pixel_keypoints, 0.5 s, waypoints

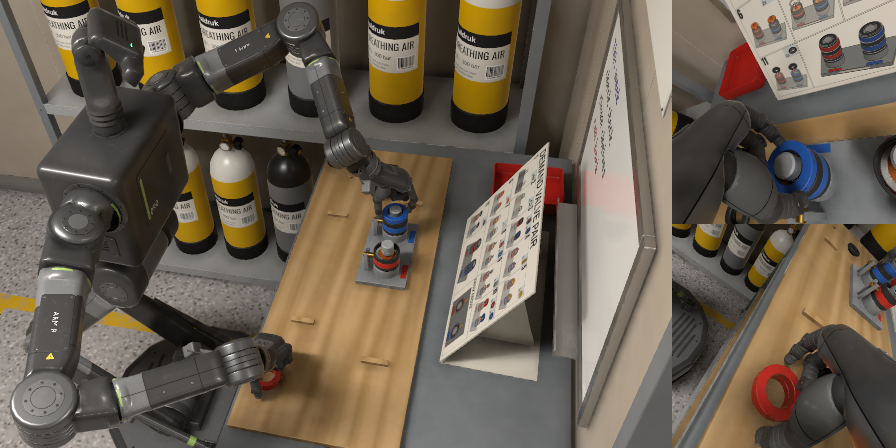R -139 295 1409, 5 71 71, 27 -69 67, 49, tips 15 3 125, 15 91 125, 6 43 74, -10 40 66, -21 39 60. L 135 -29 1620, 5 71 71, -97 20 -14, 32, tips 15 -14 124, 15 -79 125, 6 -44 64, -10 -41 57, -21 -41 52. Base. Camera 2049, -5 -71 -70

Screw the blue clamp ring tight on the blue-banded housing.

R422667500422745498435698501t500500500i500500501m500500500r500500500l501500500 L559421502551476509564486494t501485498i502516498m500499499r499499499l500500499 B500500500
